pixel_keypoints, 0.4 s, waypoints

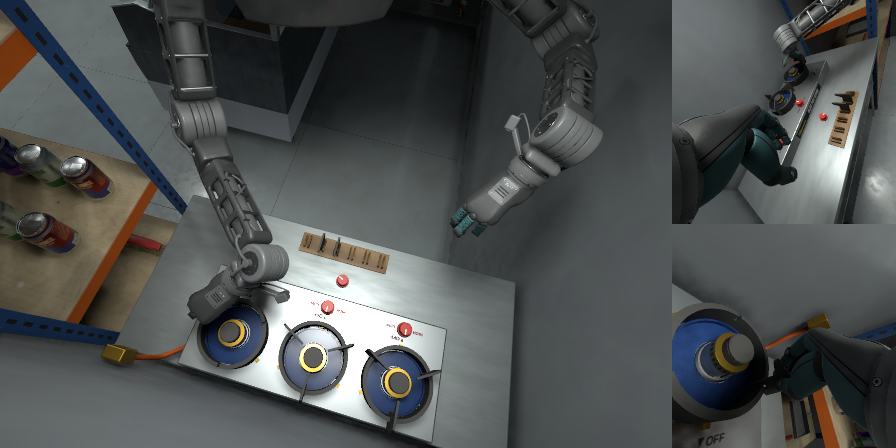R -285 182 741, -46 19 87, -67 57 -48, 0, tips 14 40 123, 25 53 125, 6 54 126, -10 43 56. L 272 -6 678, 3 43 90, 81 -54 23, 36, tips 15 -22 124, 24 -72 126, 7 -72 126, -10 -40 66. Base. Camera 917, 4 -41 -91

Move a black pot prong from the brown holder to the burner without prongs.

R379622503375615502368624502t505535481i495486493m498478485r500500500 L654448498640484498622504500t500501500i500500500m500501500r500500500 B500500500
